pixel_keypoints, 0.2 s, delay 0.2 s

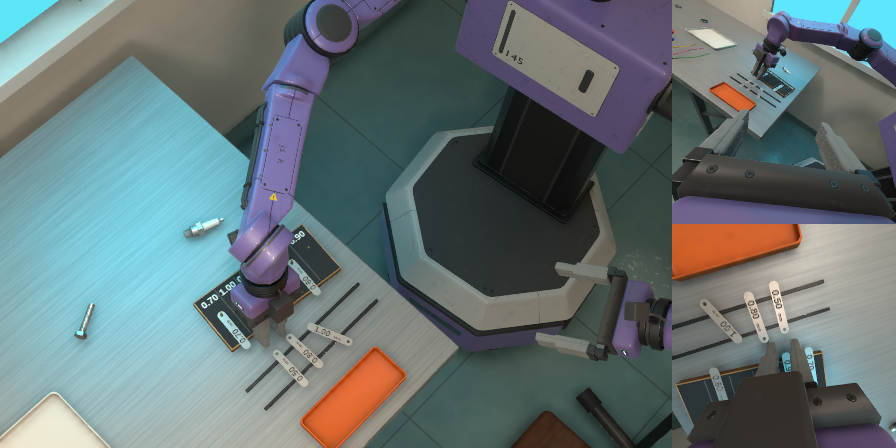R -102 164 1712, 1 66 75, -75 50 -43, 20. L 304 112 1546, -86 -14 48, 31 -90 29, 94. Camera 1654, 5 -42 -90

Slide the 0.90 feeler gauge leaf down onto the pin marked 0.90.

R427589506441651505421672505 L803643500
